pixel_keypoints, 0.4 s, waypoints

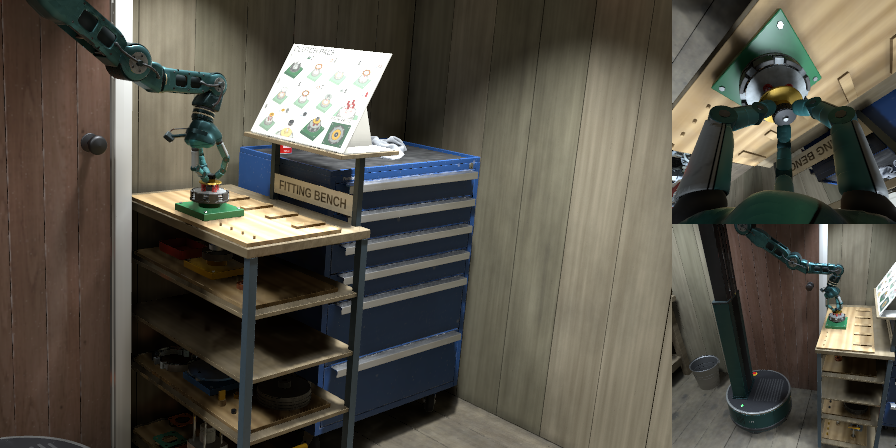R -345 -136 2277, 9 88 48, 48 -46 75, 24, tips 0 -20 151, 17 10 151, -18 10 151. Base. Camera 1395, 6 -97 -24

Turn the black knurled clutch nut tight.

R362361513369426508379422494t500520490i475486484m526486484 B500500500
